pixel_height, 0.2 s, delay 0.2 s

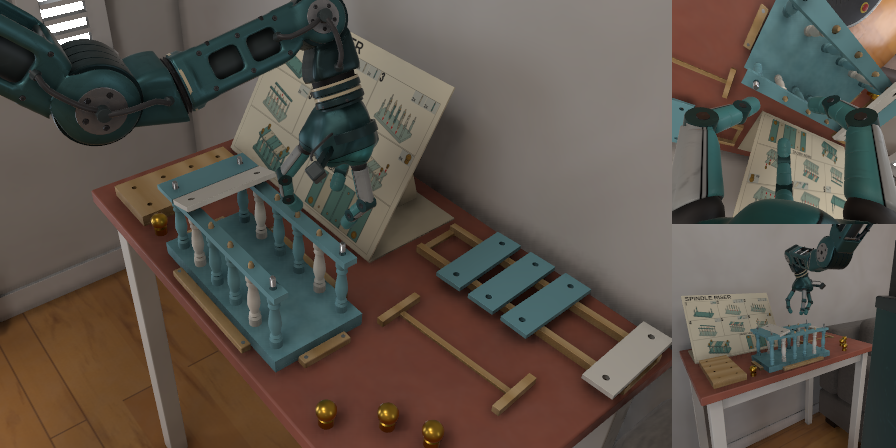R -4 574 778, -13 99 11, -66 -17 73, 65, tips 0 -41 152, 35 20 153, -35 20 153. Base. Camera 763, 1 62 78, 100 -1 0

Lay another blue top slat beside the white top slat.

R323197191500500499499t500500501i500500500m500500500 B523499475
